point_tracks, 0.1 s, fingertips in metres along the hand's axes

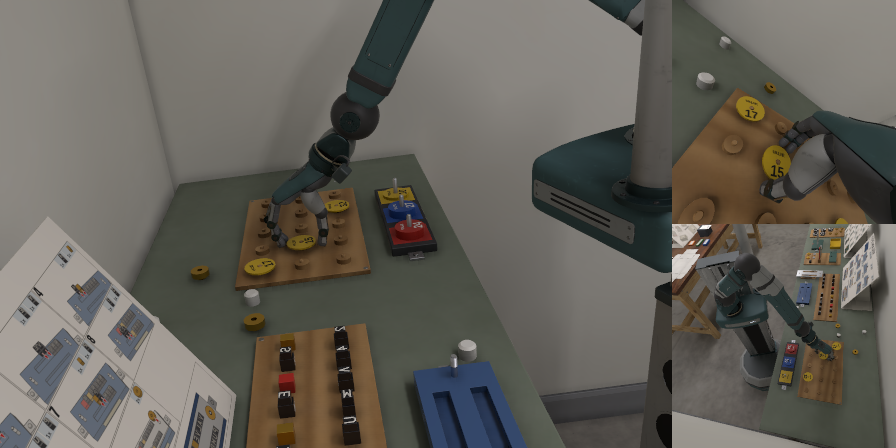R -60 26 1103, 12 90 42, -96 0 26, 56, tips 15 11 125, 21 82 125, 4 82 125. Base. Camera 508, -11 -90 -42
0: (289.6, 172.8, 1.052)
1: (321.2, 238.3, 1.093)
2: (279.0, 238.1, 1.113)
3 thumb: (0.015, 0.011, 0.125)
4 index: (0.021, 0.082, 0.125)
5 middle: (0.004, 0.082, 0.125)
base: (0.000, 0.000, 0.000)

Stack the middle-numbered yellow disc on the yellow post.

0: (289.8, 172.9, 1.052)
1: (320.6, 238.5, 1.093)
2: (279.7, 238.3, 1.112)
3 thumb: (0.015, 0.013, 0.125)
4 index: (0.021, 0.079, 0.125)
5 middle: (0.004, 0.080, 0.125)
